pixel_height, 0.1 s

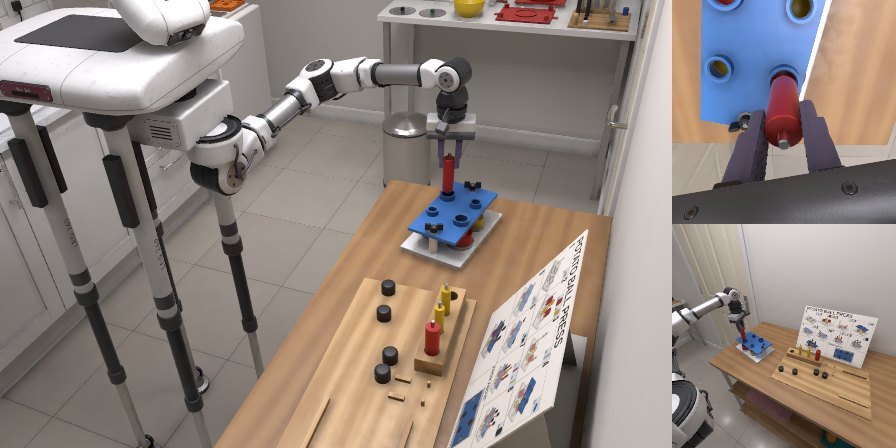R 227 788 1337, 0 100 0, -99 0 16, 26. Base. Camera 967, -3 58 81, 100 6 0

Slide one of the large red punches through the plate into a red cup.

R448169158500500500490 B500500500
